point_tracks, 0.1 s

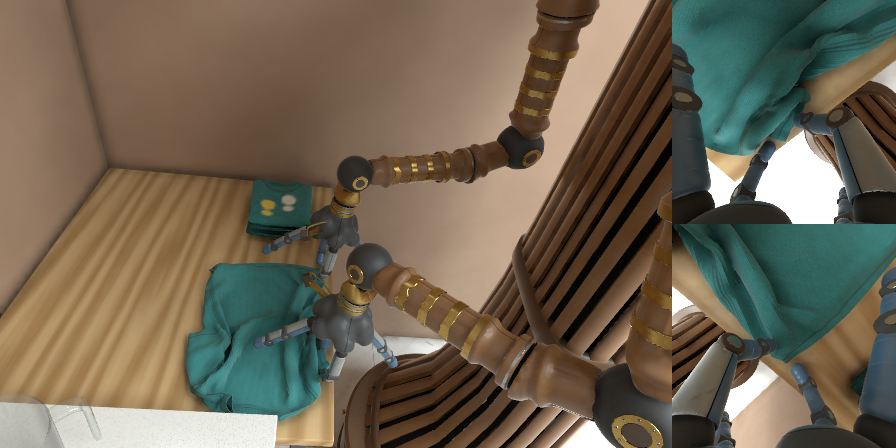R -39 110 1123, -29 78 55, -3 -58 81, 37, tips 0 -28 179, 146 0 157, 0 28 179, -146 0 158. L -22 283 923, -28 74 61, -3 -64 77, 45, tips 0 32 179, 146 0 158, 0 -32 179, -146 0 157. Camera 827, 12 -77 -63
0: (333.2, 229.5, 1.058)
1: (320.0, 273.0, 1.100)
2: (319.9, 258.3, 1.147)
3: (0.000, -0.028, 0.179)
4: (0.146, 0.000, 0.157)
5: (0.000, 0.028, 0.179)
6: (-0.146, 0.000, 0.158)
10: (341.3, 322.2, 0.850)
11: (324.5, 343.4, 0.948)
12: (324.9, 370.1, 0.898)
13: (0.000, 0.032, 0.179)
14: (0.146, 0.000, 0.158)
15: (0.000, -0.032, 0.179)
16: (-0.146, 0.000, 0.157)

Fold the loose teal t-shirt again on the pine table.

0: (333.1, 231.3, 1.061)
1: (320.0, 274.5, 1.104)
2: (319.9, 259.9, 1.150)
10: (340.8, 323.8, 0.854)
11: (324.2, 344.5, 0.952)
12: (324.5, 371.6, 0.901)
15: (0.000, -0.033, 0.179)
